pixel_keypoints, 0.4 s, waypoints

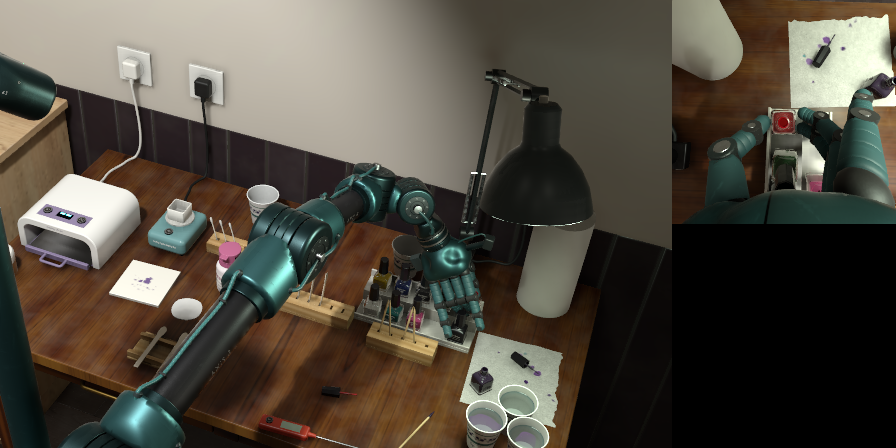R 265 148 1806, 50 77 39, -30 58 -76, 32, tips 0 -27 144, 35 84 143, 12 24 147, -12 24 147, -35 84 143. Camera 1299, 6 -78 -63

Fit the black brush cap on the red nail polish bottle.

R606537497637593498631621496t500499500i500503498m500500500r500502500l500503498
